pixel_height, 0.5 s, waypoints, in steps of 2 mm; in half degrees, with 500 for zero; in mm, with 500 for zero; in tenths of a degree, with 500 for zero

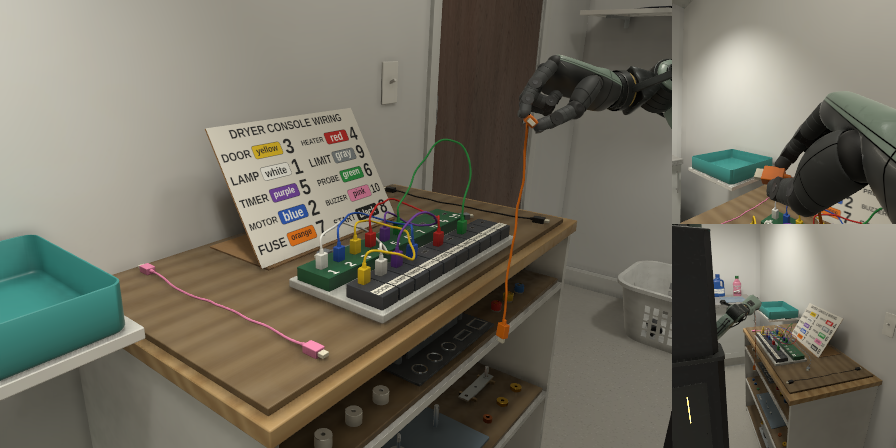R 304 113 853, -68 54 -50, -72 -61 32, 2, tips 19 41 149, 21 71 150, 8 54 76, -13 51 67. Base. Camera 1267, 0 32 95, 100 0 0

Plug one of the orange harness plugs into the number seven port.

R464140547570513492498t504534486i506468485m500500500r500500500 B500500500
